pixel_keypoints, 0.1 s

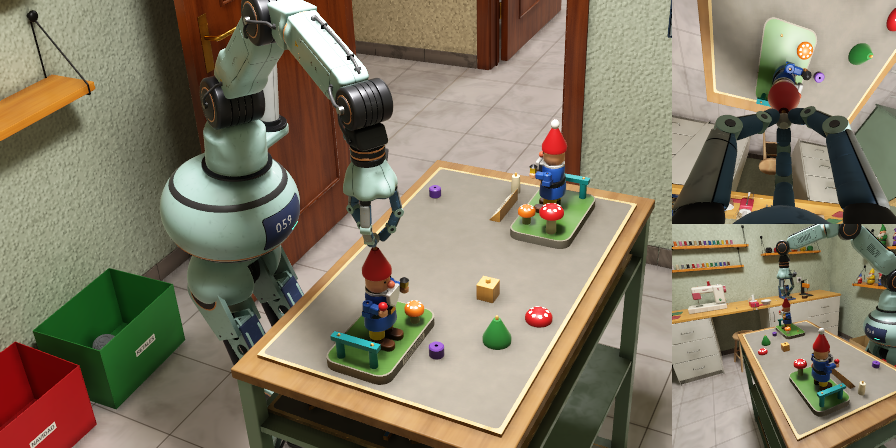R 67 20 1629, 9 86 51, 70 31 -65, 12, tips 0 -14 146, 12 7 146, -12 7 146. Base. Camera 1126, -9 -85 -52

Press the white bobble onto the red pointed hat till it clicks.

R532431502533517499542523504t500508496i490493494m511494494 B500500500
